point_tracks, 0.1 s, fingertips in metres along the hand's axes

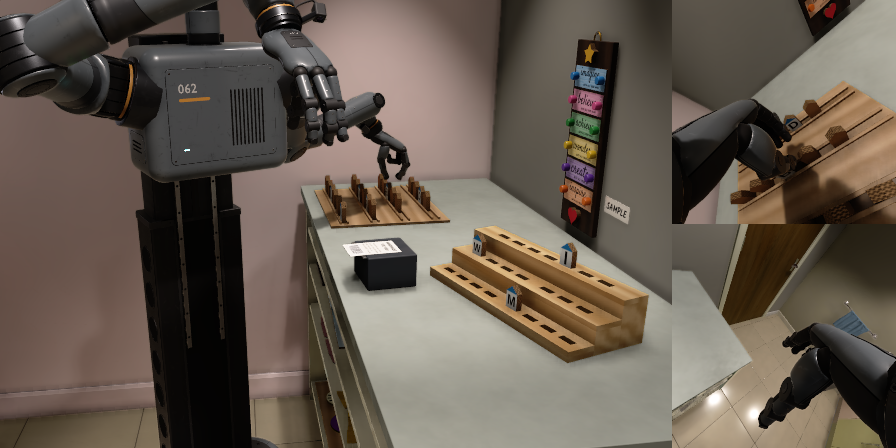R -32 -136 951, 1 95 30, 52 26 -81, 96, tips 17 -13 122, 29 106 123, 6 107 125, -18 107 121. L 170 -148 2027, 0 95 30, -99 5 -14, 21, tips 17 -28 123, 25 -66 125, 6 -66 125, -13 -40 66. Base. Camera 1400, -1 -95 -30
0: (310.5, 37.1, 0.914)
1: (292.4, 120.3, 0.998)
2: (333.5, 132.0, 0.904)
3 thumb: (0.017, -0.013, 0.122)
4 index: (0.029, 0.106, 0.123)
5 middle: (0.006, 0.107, 0.125)
6 ring: (-0.018, 0.107, 0.121)
10: (392.8, 133.6, 1.990)
11: (385.1, 173.7, 2.024)
12: (398.7, 173.2, 2.029)
13 thumb: (0.017, -0.028, 0.123)
14 index: (0.025, -0.066, 0.125)
15 middle: (0.006, -0.066, 0.125)
16 ring: (-0.013, -0.040, 0.066)
base: (0.000, 0.000, 0.000)

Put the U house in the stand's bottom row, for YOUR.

0: (310.6, 37.2, 0.914)
1: (292.5, 120.4, 0.998)
2: (333.6, 132.1, 0.904)
10: (393.1, 135.3, 1.989)
11: (385.5, 175.4, 2.023)
12: (398.9, 174.9, 2.028)
